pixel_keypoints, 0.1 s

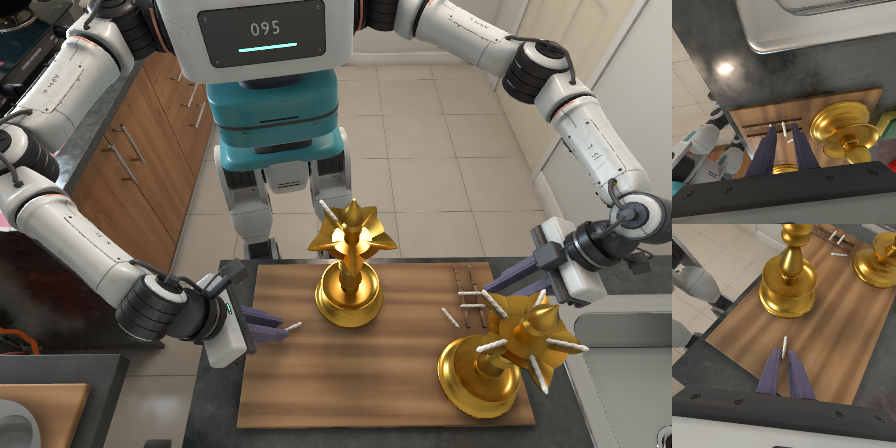R -105 187 653, 44 34 83, 45 72 -53, 15. L 290 132 662, -43 54 72, 1 81 -59, 27. Base. Camera 675, -1 -59 -81

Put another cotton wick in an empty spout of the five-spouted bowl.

R400644515 L715563500 B500500500
